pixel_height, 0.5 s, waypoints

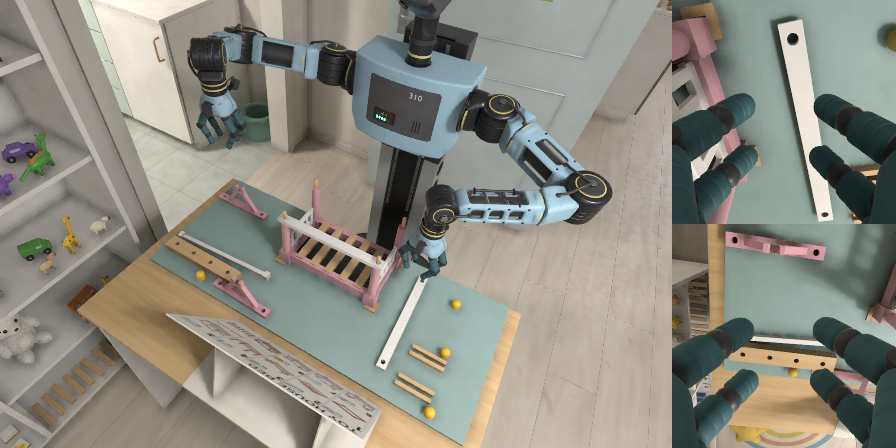R -258 642 871, 0 100 0, 93 0 -37, 34, tips 19 -25 131, 19 25 131, -19 25 131, -19 -25 131. L 256 831 621, -1 100 0, 75 1 -66, 33, tips 19 25 131, 19 -25 131, -19 -25 131, -19 25 131. Base. Camera 961, 4 74 67, 100 -5 0

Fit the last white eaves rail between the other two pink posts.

R223137319500500500501t500500501i500500500m500500501r500500501 L419284037500476498499t500499500i500501500m500500500r500500500 B500500500
